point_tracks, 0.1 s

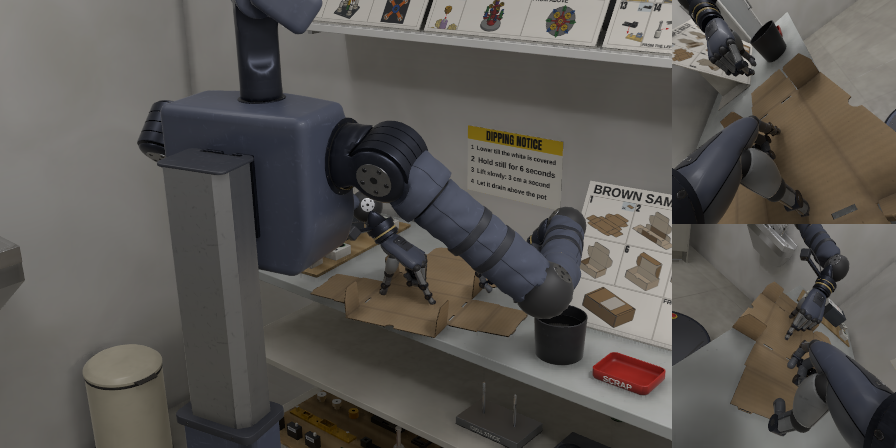R 346 155 1853, -5 91 41, -80 -28 52, 30, tips 15 16 107, 16 79 107, 6 44 74, -10 41 66, -21 39 60. L 160 160 1997, 5 93 36, -87 -14 47, 73, tips 15 13 123, 15 -108 123, 6 -44 75, -10 -40 66, -22 -39 60. Base. Camera 878, -4 -93 -36
0: (508.7, 245.8, 1.803)
1: (512.3, 301.6, 1.840)
2: (490.5, 293.8, 1.866)
3: (0.015, 0.016, 0.107)
4: (0.016, 0.079, 0.107)
5: (0.006, 0.044, 0.074)
6: (-0.010, 0.041, 0.066)
7: (-0.021, 0.039, 0.060)
10: (405.4, 245.1, 1.954)
11: (387.6, 290.7, 2.019)
12: (425.4, 298.3, 1.975)
13: (0.015, 0.013, 0.123)
14: (0.015, -0.108, 0.123)
15: (0.006, -0.044, 0.075)
16: (-0.010, -0.040, 0.066)
17: (-0.022, -0.039, 0.060)
base: (0.000, 0.000, 0.000)

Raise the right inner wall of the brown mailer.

0: (517.0, 258.9, 1.819)
1: (521.7, 314.2, 1.853)
2: (499.6, 306.8, 1.880)
3: (0.015, 0.015, 0.107)
5: (0.006, 0.043, 0.074)
10: (404.6, 250.5, 1.960)
11: (389.8, 296.6, 2.021)
12: (421.4, 302.9, 1.983)
13: (0.017, 0.002, 0.126)
14: (0.015, -0.110, 0.122)
17: (-0.021, -0.039, 0.060)
